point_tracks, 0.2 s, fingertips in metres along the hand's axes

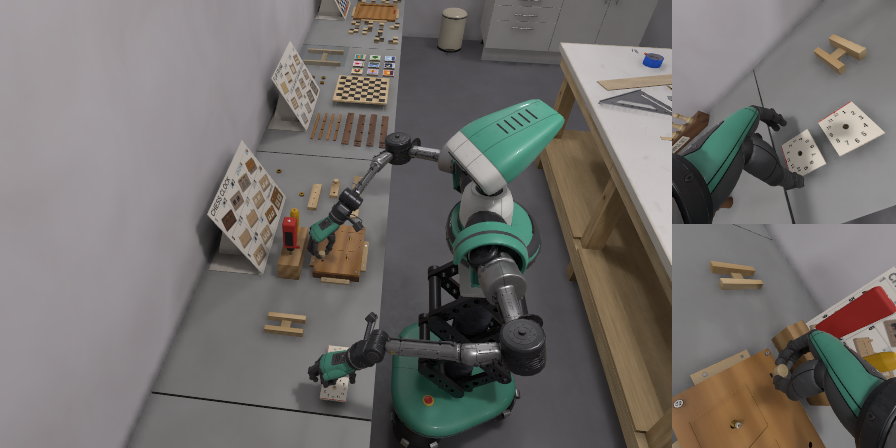R -46 98 1675, -2 73 69, -92 26 -29, 14, tips 15 33 124, 24 61 125, 6 62 125, -10 42 56, -22 41 51. L -5 416 1333, -1 73 68, 99 9 -9, 84, tips 15 3 125, 24 -96 125, 6 -96 125, -10 -40 66, -21 -39 60. Base. Camera 2155, 1 -73 -68
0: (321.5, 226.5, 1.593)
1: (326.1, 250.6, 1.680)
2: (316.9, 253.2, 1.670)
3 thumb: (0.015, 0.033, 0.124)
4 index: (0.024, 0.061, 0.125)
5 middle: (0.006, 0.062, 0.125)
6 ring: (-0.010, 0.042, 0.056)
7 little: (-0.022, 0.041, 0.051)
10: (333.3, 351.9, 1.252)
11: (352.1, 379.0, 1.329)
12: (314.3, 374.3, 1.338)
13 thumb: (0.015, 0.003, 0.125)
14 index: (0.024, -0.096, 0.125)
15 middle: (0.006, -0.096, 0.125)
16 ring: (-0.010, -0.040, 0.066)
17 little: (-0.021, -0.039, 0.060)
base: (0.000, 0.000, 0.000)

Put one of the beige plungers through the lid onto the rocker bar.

0: (322.7, 227.5, 1.600)
1: (324.7, 252.5, 1.684)
2: (319.2, 254.0, 1.678)
3 thumb: (0.016, 0.046, 0.119)
4 index: (0.023, 0.055, 0.123)
5 middle: (0.006, 0.056, 0.122)
6 ring: (-0.010, 0.043, 0.056)
7 little: (-0.021, 0.041, 0.051)
10: (333.3, 351.9, 1.252)
11: (352.1, 378.9, 1.329)
12: (314.3, 374.3, 1.338)
13 thumb: (0.015, 0.002, 0.125)
15 middle: (0.006, -0.095, 0.125)
16 ring: (-0.010, -0.040, 0.065)
